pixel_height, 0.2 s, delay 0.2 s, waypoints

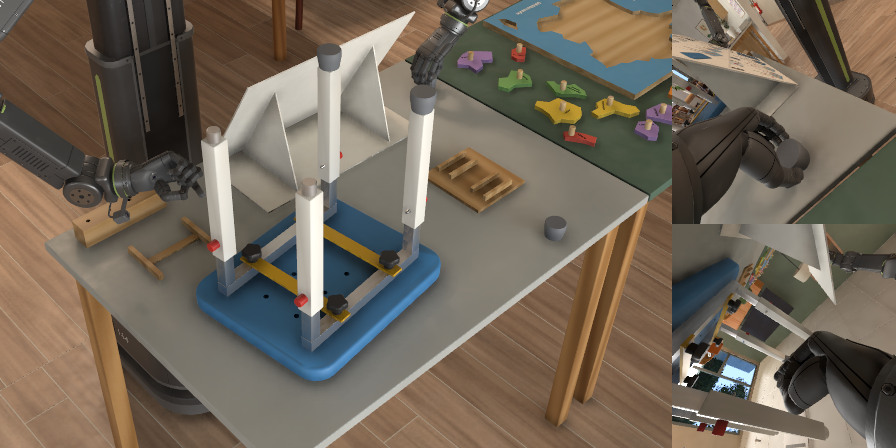R -221 1024 1244, 77 3 -64, 62 -26 74, 0, tips 18 37 67, 15 40 105, 5 37 63, -8 34 56, -18 33 50. L 217 1171 1842, 0 100 0, 80 0 60, 41, tips 13 -13 104, 18 -66 105, 3 -67 105, -10 -65 102, -23 -66 92. Base. Camera 1203, 1 66 75, 100 -1 0

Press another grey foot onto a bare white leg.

R197192179500500500500t499500501i500500500m500500500r500500500l501500500 L427076030500500500482t500498500i500504500m500507500r500507500l500505500 B500500500
